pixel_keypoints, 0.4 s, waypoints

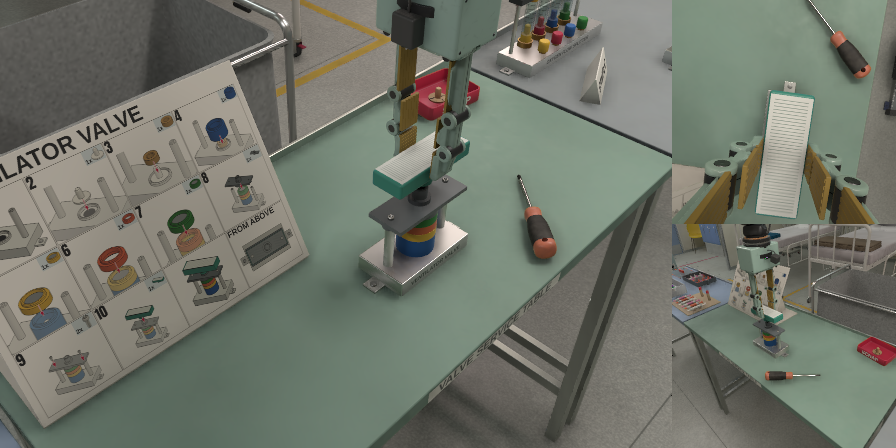R 114 -97 940, 0 75 66, 71 47 -53, 48. Camera 736, 0 -75 -66

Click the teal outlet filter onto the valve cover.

R593283512568389508602417514
